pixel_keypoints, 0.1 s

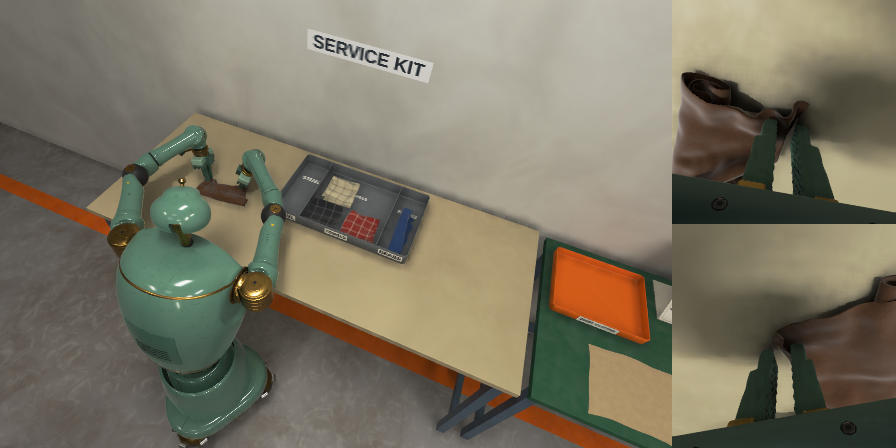R -420 -178 1724, -43 40 81, -23 82 -53, 14. L -575 -213 1739, 5 76 65, 22 -64 73, 14. Base. Camera 1287, 7 -62 -78

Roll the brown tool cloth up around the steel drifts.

R412419501408435501406444501 L367394500375425501371432501 B500500500
